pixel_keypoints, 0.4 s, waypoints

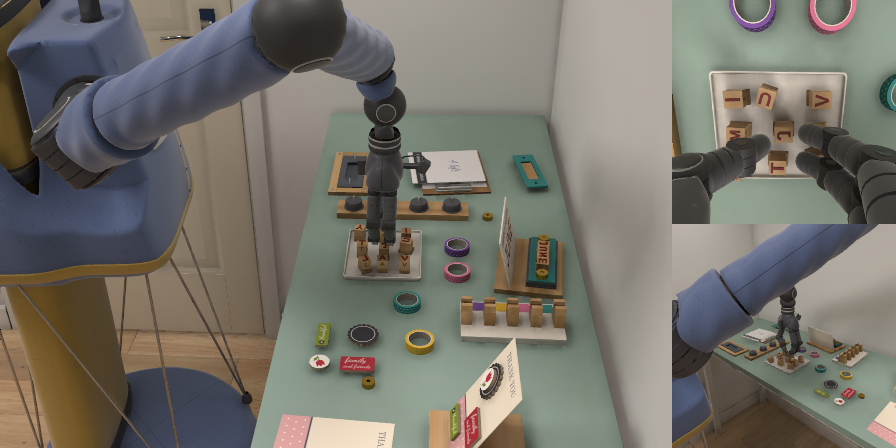R 94 10 1694, 2 85 53, -15 53 -84, 25, tips 0 -24 176, 15 23 178, -15 23 178. Base. Camera 985, -4 -85 -53

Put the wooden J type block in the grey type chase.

R547428501547497502546518499t500499500i500501500m500501500 B500500500
